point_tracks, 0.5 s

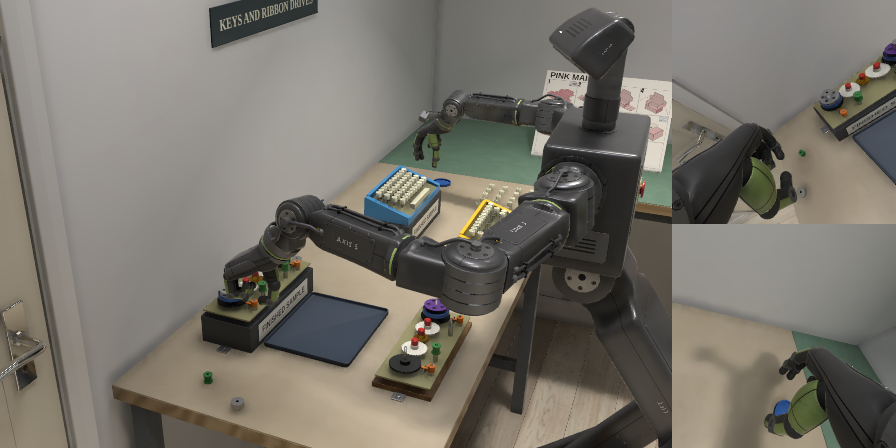R 276 -195 2309, -1 91 41, -50 -36 79, 59, tips 16 10 125, 24 84 126, 6 84 125, -10 40 66, -21 39 60. L -145 142 1345, 0 90 43, 92 17 -35, 8, tips 17 -30 107, 18 -64 108, 6 -43 74, -10 -40 66, -21 -39 60. Base. Camera 1687, 0 -91 -41
0: (428.3, 120.4, 2.259)
1: (433.9, 162.5, 2.278)
2: (418.3, 154.9, 2.340)
3: (0.016, 0.010, 0.125)
4: (0.024, 0.084, 0.126)
5: (0.006, 0.084, 0.125)
6: (-0.010, 0.040, 0.066)
7: (-0.021, 0.039, 0.060)
10: (249.4, 243.0, 1.294)
11: (259.7, 305.4, 1.340)
12: (245.5, 302.1, 1.350)
13: (0.017, -0.030, 0.107)
14: (0.018, -0.064, 0.108)
15: (0.006, -0.043, 0.074)
16: (-0.010, -0.040, 0.066)
17: (-0.021, -0.039, 0.060)
base: (0.000, 0.000, 0.000)

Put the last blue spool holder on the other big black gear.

0: (445.3, 132.6, 2.320)
1: (450.0, 173.7, 2.338)
2: (436.0, 165.6, 2.402)
3: (0.015, 0.010, 0.125)
5: (0.007, 0.084, 0.125)
10: (249.4, 243.0, 1.294)
11: (259.8, 305.4, 1.340)
12: (245.4, 302.0, 1.350)
14: (0.017, -0.065, 0.109)
15: (0.006, -0.044, 0.073)
16: (-0.010, -0.040, 0.065)
